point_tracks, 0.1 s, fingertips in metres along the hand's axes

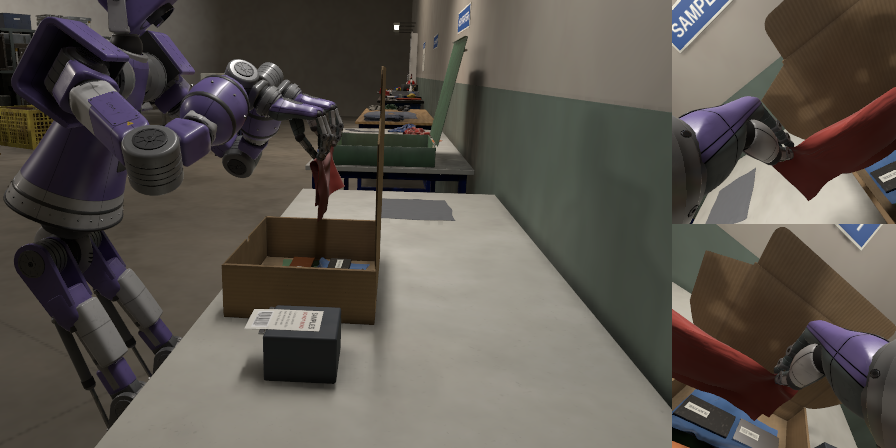R -32 -148 1219, 34 92 21, 93 -31 -18, 0, tips 14 37 125, 22 48 125, 4 48 125, -13 47 122. L -10 -205 1438, 34 92 21, -93 31 18, 0, tips 14 -38 125, 22 -49 125, 4 -49 126, -13 -47 121. Base. Camera 1251, 1 -97 -25
0: (299.3, 98.1, 1.194)
1: (315.3, 154.4, 1.221)
2: (324.1, 151.3, 1.217)
3 thumb: (0.014, 0.037, 0.125)
4 index: (0.022, 0.048, 0.125)
5 middle: (0.004, 0.048, 0.125)
6 ring: (-0.013, 0.047, 0.122)
10: (314.0, 94.0, 1.413)
11: (327.1, 141.9, 1.440)
12: (334.6, 139.2, 1.436)
13 thumb: (0.014, -0.038, 0.125)
14 index: (0.022, -0.049, 0.125)
15 middle: (0.004, -0.049, 0.126)
16 ring: (-0.013, -0.047, 0.121)
base: (0.000, 0.000, 0.000)

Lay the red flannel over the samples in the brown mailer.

0: (299.3, 98.0, 1.195)
1: (315.3, 154.4, 1.221)
2: (324.1, 151.2, 1.217)
3 thumb: (0.017, 0.056, 0.118)
4 index: (0.020, 0.039, 0.121)
5 middle: (0.005, 0.045, 0.123)
10: (313.9, 94.0, 1.414)
11: (327.1, 141.9, 1.440)
12: (334.6, 139.2, 1.437)
13 thumb: (0.017, -0.056, 0.119)
14 index: (0.020, -0.039, 0.121)
15 middle: (0.004, -0.045, 0.123)
base: (0.001, -0.027, 0.000)
